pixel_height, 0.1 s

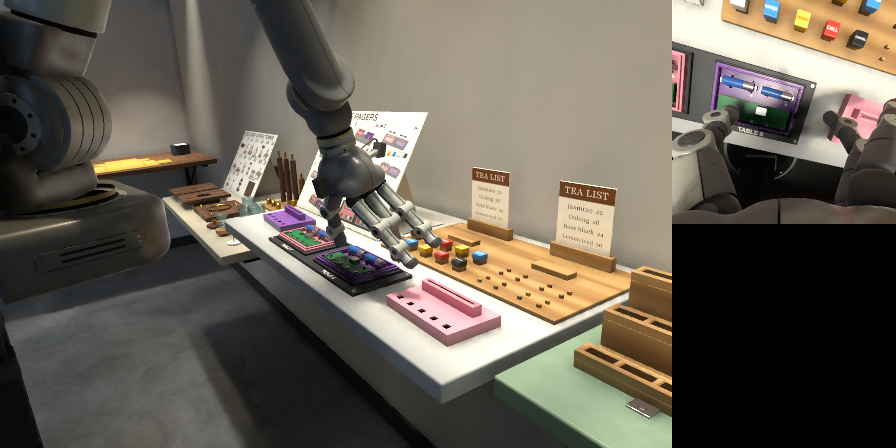R 35 266 765, 21 96 16, 66 -2 -75, 117, tips 0 -74 176, 30 125 157, 0 66 178, -30 124 157. Base. Camera 327, -2 29 96, 100 7 0

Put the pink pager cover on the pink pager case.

R376241068499484502483t500507499i500500500m500487500r500500500 B500500500
